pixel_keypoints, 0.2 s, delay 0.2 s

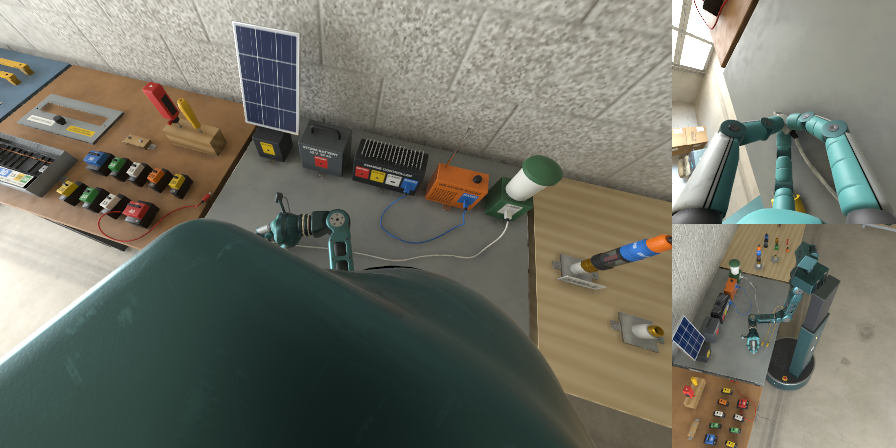R -212 49 747, -73 30 61, 68 32 66, 6, tips 0 -9 150, 11 6 151, -10 6 151. Base. Head 41 64. Camera 719, 0 -44 -90

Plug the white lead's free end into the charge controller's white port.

R452501474425518480430520473t500507497i484492490m516492490 B500500500
